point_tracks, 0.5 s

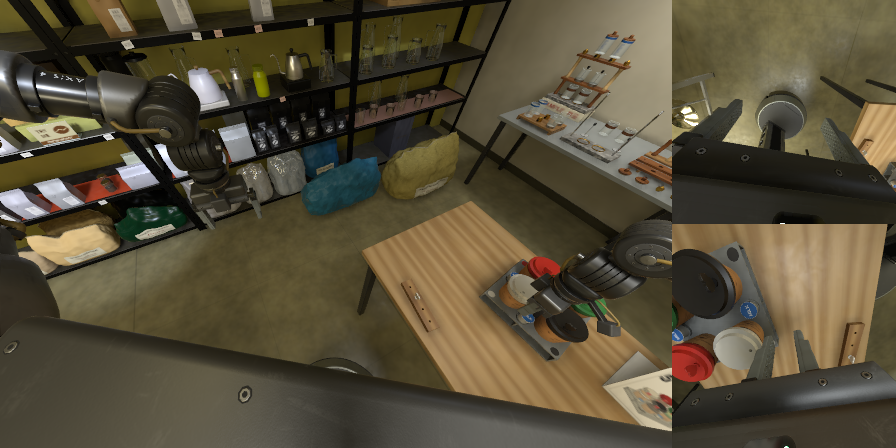R 505 219 587, 0 61 79, -88 38 -29, 28. L -265 -15 593, 0 60 80, 95 -24 18, 110. Base. Camera 774, 0 -61 -80
0: (565.2, 289.4, 0.492)
1: (533.5, 302.1, 0.594)
2: (522.1, 311.1, 0.580)
10: (215.3, 183.6, 0.497)
11: (259.7, 211.7, 0.604)
12: (208.9, 223.3, 0.581)
base: (0.000, 0.000, 0.000)

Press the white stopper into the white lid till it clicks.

0: (496.6, 282.5, 0.551)
1: (478.6, 295.4, 0.653)
2: (466.1, 302.3, 0.640)
10: (215.0, 183.7, 0.496)
11: (259.5, 211.8, 0.603)
12: (208.7, 223.4, 0.580)
